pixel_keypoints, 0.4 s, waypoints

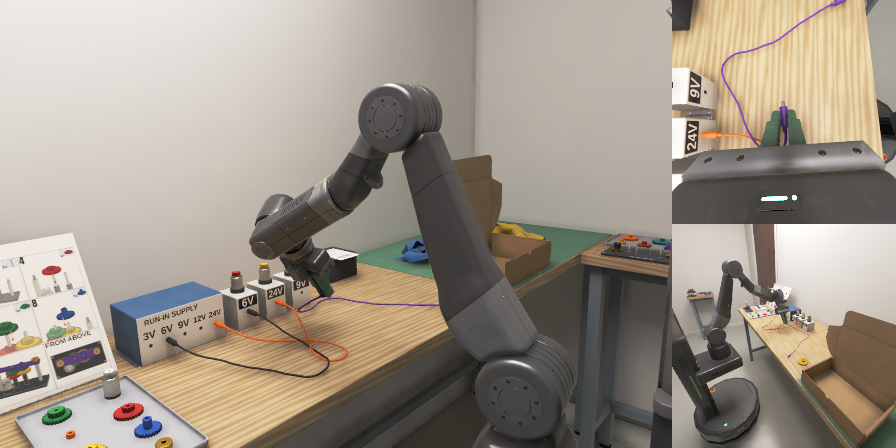R -25 150 1148, 41 73 55, 74 9 -67, 10. Base. Camera 476, -4 -98 -20

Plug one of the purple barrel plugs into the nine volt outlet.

R447546473460601479468602489 B500500500
